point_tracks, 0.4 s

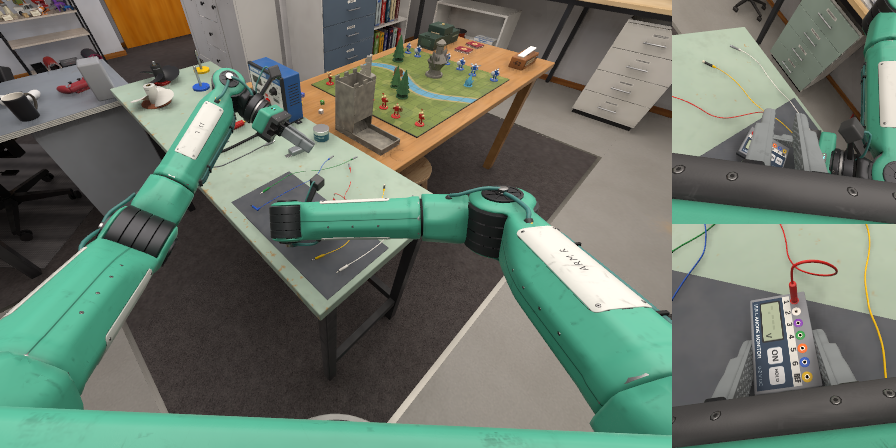R -38 -18 769, 27 -6 96, 93 27 -25, 55. L -66 -186 680, 83 53 17, -11 46 -88, 18. Camera 591, 0 -66 -75
0: (304.1, 218.5, 0.653)
1: (308.2, 212.7, 0.778)
2: (333.9, 220.0, 0.760)
10: (262.6, 114.0, 0.659)
11: (305.5, 146.1, 0.663)
12: (308.6, 142.6, 0.697)

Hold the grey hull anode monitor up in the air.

0: (304.2, 220.5, 0.658)
1: (310.0, 214.9, 0.781)
2: (332.2, 221.3, 0.766)
10: (262.7, 114.1, 0.659)
11: (305.5, 146.3, 0.663)
12: (308.6, 142.7, 0.697)
